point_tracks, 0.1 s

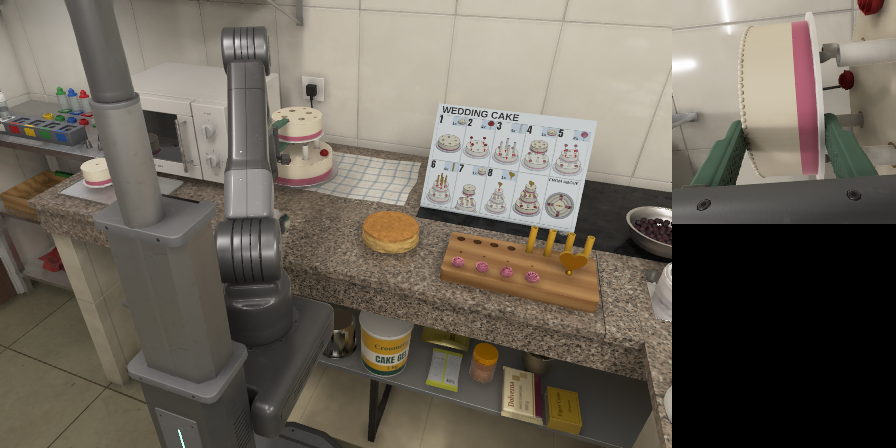R -155 -282 1501, 44 -52 73, 1 82 58, 59. Base. Camera 743, -1 -84 -54
0: (262.9, 147.0, 1.413)
1: (283.3, 118.8, 1.478)
2: (285.2, 142.8, 1.524)
base: (0.000, 0.000, 0.000)

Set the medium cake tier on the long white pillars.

0: (263.3, 150.2, 1.419)
1: (283.6, 123.3, 1.486)
2: (285.3, 143.9, 1.526)
